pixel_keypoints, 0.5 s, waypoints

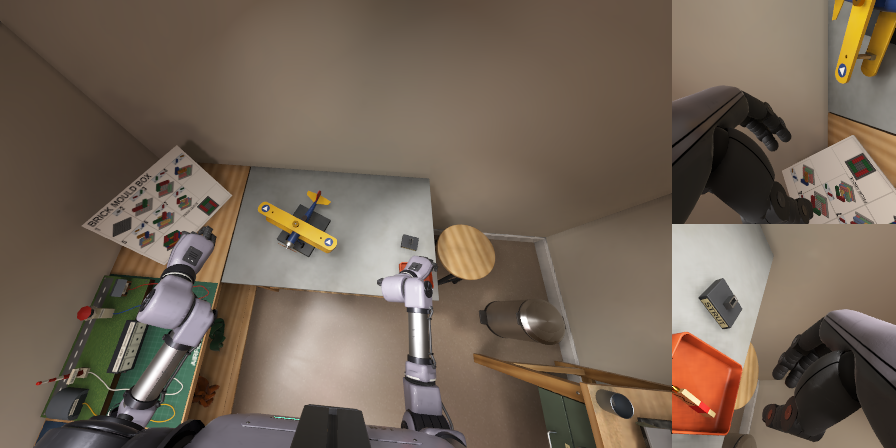R 316 181 826, 57 44 69, 37 -89 27, 26, tips 15 26 125, 22 67 126, 5 67 125, -13 67 122, -33 68 110. L -400 60 634, -64 -15 75, -54 78 -30, 60, tips 15 -9 124, 24 -85 125, 5 -85 125, -11 -40 66, -27 -38 59. Base. Camera 984, 0 -36 -93

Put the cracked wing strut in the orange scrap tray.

R574554481583579482587561482t500500500i500500500m500500500r500500500l500500500 L367547500347550498370511502t500500500i500500500m500500500r500500500l500500499 B500500500
